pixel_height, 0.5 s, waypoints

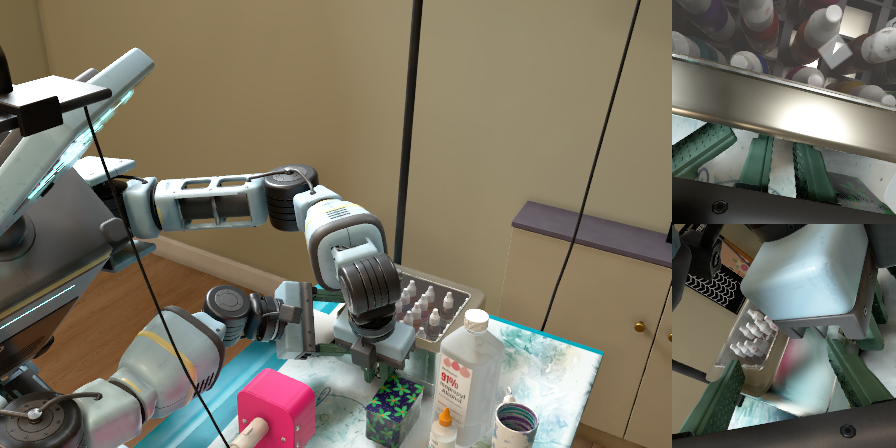R 41 639 864, 93 25 28, 9 58 -81, 74. L 83 696 804, 12 97 21, 87 0 -49, 18. Camera 714, 1 47 88, 100 -2 0

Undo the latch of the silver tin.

R352330057493499504499 L375379018499501501510
